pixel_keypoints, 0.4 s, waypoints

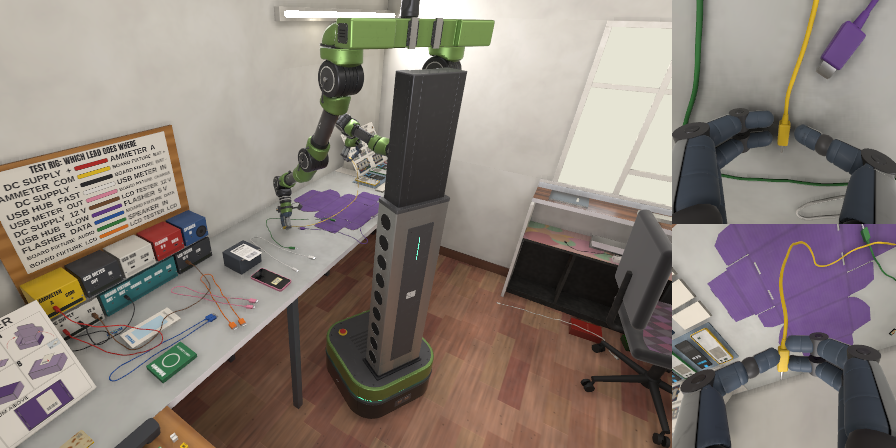R 80 -348 1981, -7 82 57, -80 29 -52, 5, tips 0 -12 127, 12 10 130, -12 9 130. L -254 23 1854, -5 85 52, 34 50 -80, 20, tips 0 19 127, 12 -18 130, -12 -18 130. Base. Camera 1757, 2 -86 -50

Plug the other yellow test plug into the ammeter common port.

R516373500514403498513405502t500504498i500496498m500494497 L450477502451509505450505498t500495498i500505498m500506497 B500500500
